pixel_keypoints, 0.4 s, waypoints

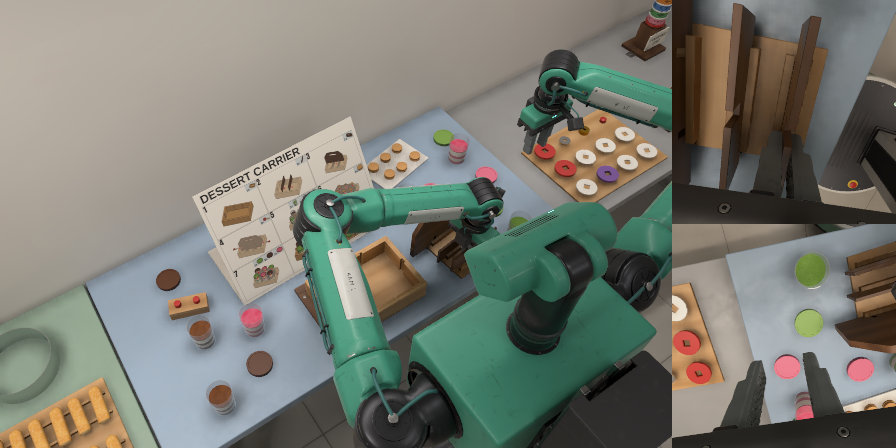R 461 -184 1410, 3 60 80, -84 44 -30, 34. L 317 70 1468, 2 60 80, 63 61 -47, 5. Base. Camera 1280, -3 -60 -80

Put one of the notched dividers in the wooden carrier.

R694333498693385497673395501 L640458435635511441629504439 B500500500
